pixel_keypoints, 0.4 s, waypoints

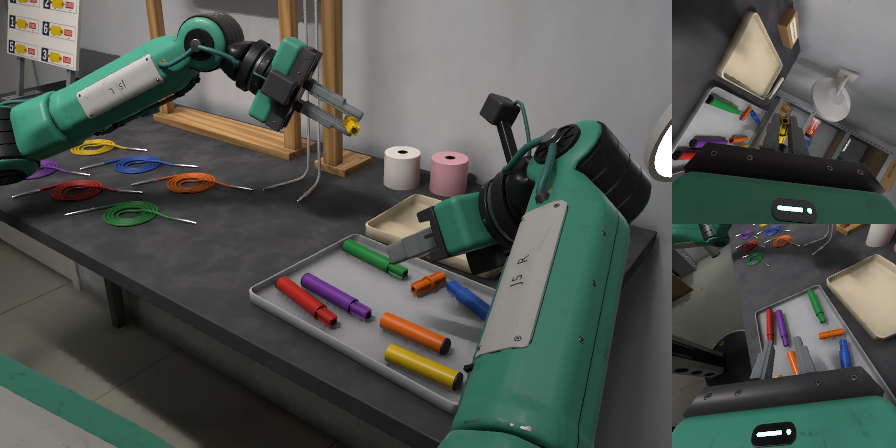R 79 26 671, -57 29 77, 77 -14 62, 29. L 18 -134 848, 87 50 -1, 46 -82 -35, 12. Camera 435, -1 -89 -45

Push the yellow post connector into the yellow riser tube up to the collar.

R699617440585694429610656439 L433277500516335503509355498
